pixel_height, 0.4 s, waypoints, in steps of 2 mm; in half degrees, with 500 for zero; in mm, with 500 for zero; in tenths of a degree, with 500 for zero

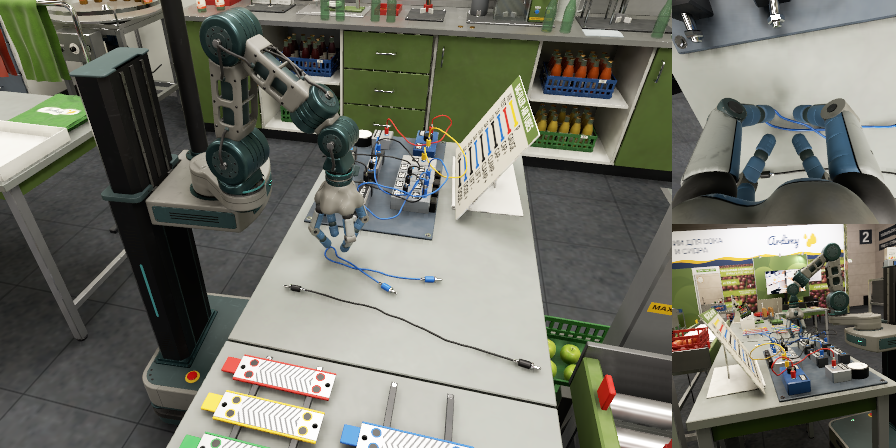R 4 681 884, 0 100 0, 38 0 -93, 41, tips 0 -30 157, 30 0 158, 0 30 158, -30 0 157. Base. Camera 1584, 0 59 81, 100 1 0

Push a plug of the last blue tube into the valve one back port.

R346224473496499492489t500503499i495500499m500494499r504500499 B501500500
